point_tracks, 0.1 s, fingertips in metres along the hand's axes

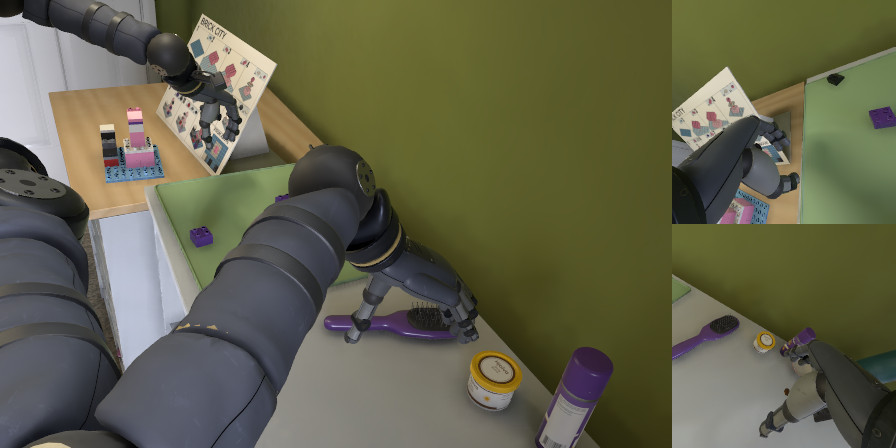R 76 113 637, -8 82 56, 96 -9 28, 96, tips 15 -12 123, 21 106 124, 4 106 125, -13 107 122, -28 104 102. L -241 -176 1192, -9 82 56, -56 42 -71, 42, tips 15 -18 124, 24 -75 125, 7 -75 125, -10 -40 66, -22 -39 59. Base. Camera 1492, 9 -83 -56
0: (421.9, 237.1, 0.570)
1: (353.7, 332.6, 0.621)
2: (450.8, 318.2, 0.653)
3 thumb: (0.015, -0.012, 0.123)
4 index: (0.021, 0.106, 0.124)
5 middle: (0.004, 0.106, 0.125)
6 ring: (-0.013, 0.107, 0.122)
7 little: (-0.028, 0.104, 0.102)
10: (216.9, 82.0, 1.125)
11: (207.9, 142.7, 1.170)
12: (228.9, 133.1, 1.214)
13 thumb: (0.015, -0.018, 0.124)
14 index: (0.024, -0.075, 0.125)
15 middle: (0.007, -0.075, 0.125)
16 ring: (-0.010, -0.040, 0.066)
17 little: (-0.022, -0.039, 0.059)
base: (0.000, 0.000, 0.000)

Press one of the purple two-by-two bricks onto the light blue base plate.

0: (422.0, 236.9, 0.570)
1: (353.7, 332.3, 0.621)
2: (450.9, 317.9, 0.653)
10: (238.2, 89.8, 1.106)
11: (226.7, 150.4, 1.153)
12: (250.4, 141.8, 1.193)
15 middle: (0.006, -0.075, 0.125)
16 ring: (-0.010, -0.040, 0.067)
17 little: (-0.021, -0.039, 0.059)
